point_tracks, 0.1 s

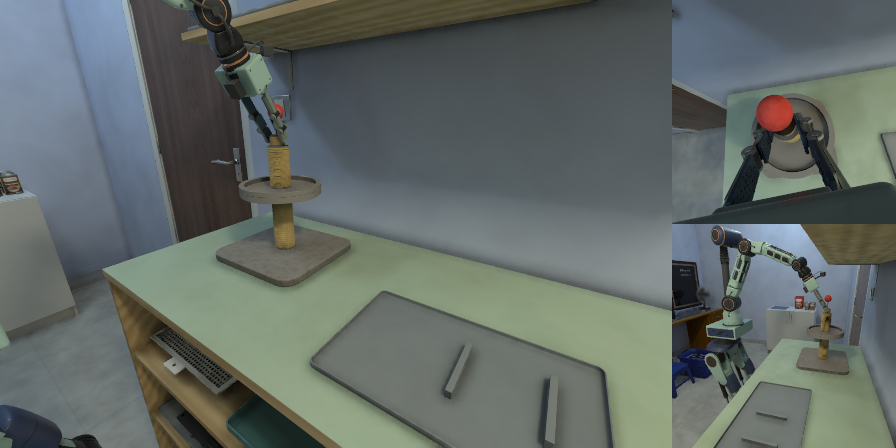R -157 -230 776, 28 60 74, 87 16 -47, 38. Base. Camera 1232, -1 -94 -35
0: (250.3, 88.9, 0.687)
1: (264.7, 132.5, 0.790)
2: (282.5, 133.1, 0.762)
base: (0.000, 0.000, 0.000)

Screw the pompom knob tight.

0: (245.0, 90.2, 0.701)
1: (268.7, 133.2, 0.795)
2: (279.2, 134.0, 0.760)
